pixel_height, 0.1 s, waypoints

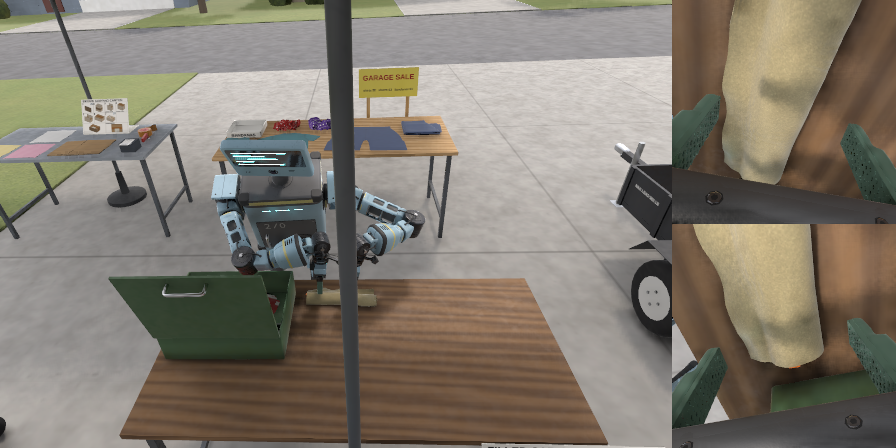R -117 1166 1290, -7 100 0, -3 0 -100, 96. L 1 1168 1279, -21 98 1, -5 0 -100, 96. Base. Camera 1265, -3 56 83, 100 5 0

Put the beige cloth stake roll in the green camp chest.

R320284089501499499500 L348285085499500499500 B500500500
